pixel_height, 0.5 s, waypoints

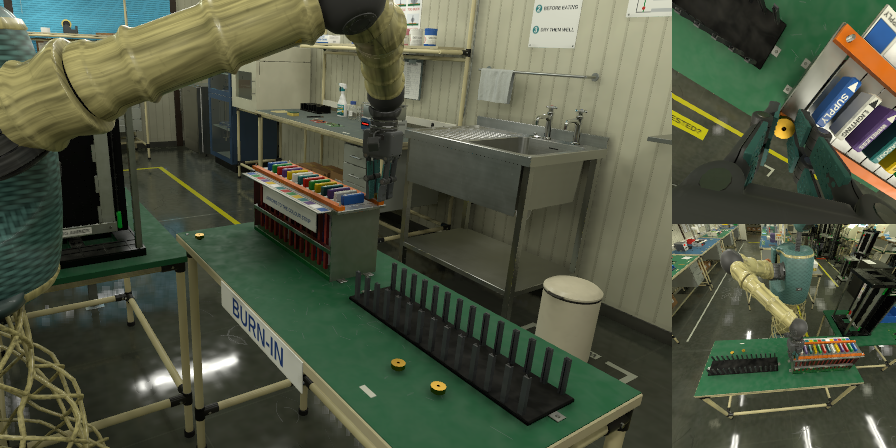R 117 321 1223, 0 100 0, -78 0 63, 21. Base. Camera 538, 1 32 95, 100 -4 0

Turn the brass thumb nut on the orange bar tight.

R379190218500570500479
